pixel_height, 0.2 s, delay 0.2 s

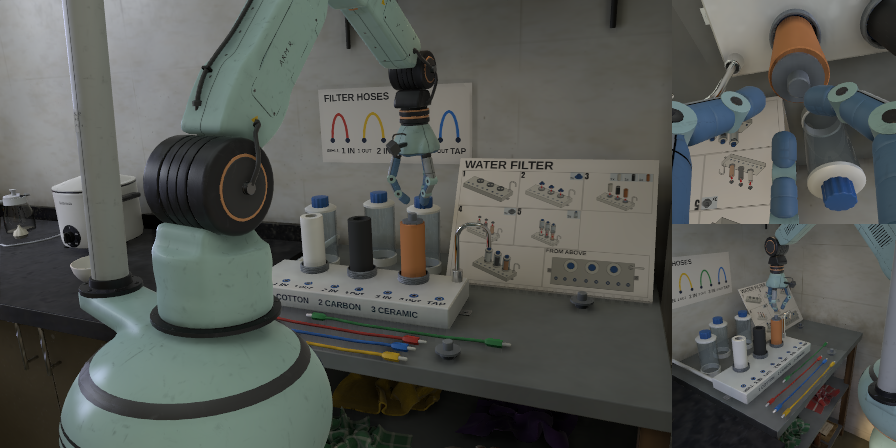R 152 266 1140, 2 100 0, -41 0 91, 30, tips 0 -22 147, 20 12 147, -20 11 147. Base. Camera 495, -2 27 96, 100 6 0

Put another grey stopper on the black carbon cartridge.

R462188246501511499499t500499500i499500500m501499500 B500500500
